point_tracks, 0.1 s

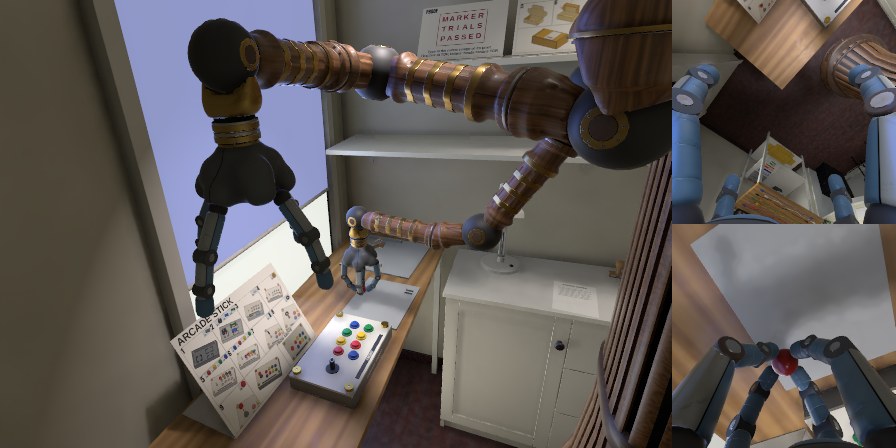R 95 237 1465, 7 92 39, -16 40 -90, 28, tips 0 -23 179, 24 0 178, 0 25 179, -23 0 179. L -113 59 577, 7 92 39, 46 -38 80, 195, tips 0 110 179, 110 0 179, 0 -110 179, -110 0 179. Base. Camera 1722, -7 -92 -39
0: (358.9, 258.0, 1.417)
1: (361.0, 282.7, 1.486)
2: (359.7, 289.7, 1.443)
3: (0.000, -0.023, 0.179)
4: (0.024, 0.000, 0.178)
5: (0.000, 0.025, 0.179)
6: (-0.023, 0.000, 0.179)
10: (245.4, 185.5, 0.530)
11: (298.0, 234.0, 0.663)
12: (205.3, 302.5, 0.490)
13: (0.000, 0.110, 0.179)
14: (0.110, 0.000, 0.179)
15: (0.000, -0.110, 0.179)
16: (-0.110, 0.000, 0.179)
base: (0.000, 0.000, 0.000)

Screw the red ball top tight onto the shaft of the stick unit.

0: (355.4, 261.3, 1.371)
1: (357.0, 287.9, 1.433)
2: (357.5, 292.9, 1.403)
3: (0.000, -0.014, 0.175)
4: (0.014, 0.000, 0.173)
5: (0.000, 0.012, 0.173)
6: (-0.012, 0.000, 0.173)
10: (245.5, 185.7, 0.529)
11: (298.1, 234.2, 0.662)
12: (205.2, 302.9, 0.490)
